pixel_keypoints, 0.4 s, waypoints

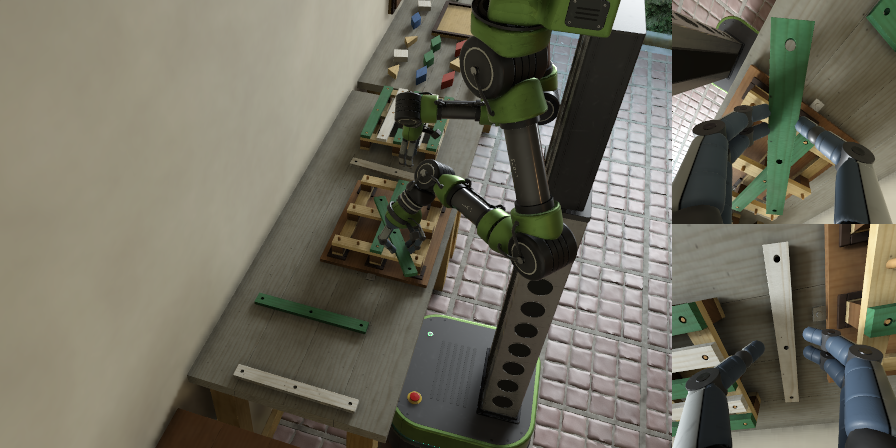R 227 -202 2062, 0 71 70, -40 64 -65, 42, tips 0 -30 145, 12 29 146, -12 29 146. L 166 60 1737, 1 71 71, -98 16 -14, 25, tips 0 21 143, 12 -22 146, -12 -22 146. Base. Camera 2231, 0 -71 -70

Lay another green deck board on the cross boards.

R576351500576390502569409499t500500500i500500500m500500500 L588458545580507546592509539t500471485i500525490m500525490 B500500500
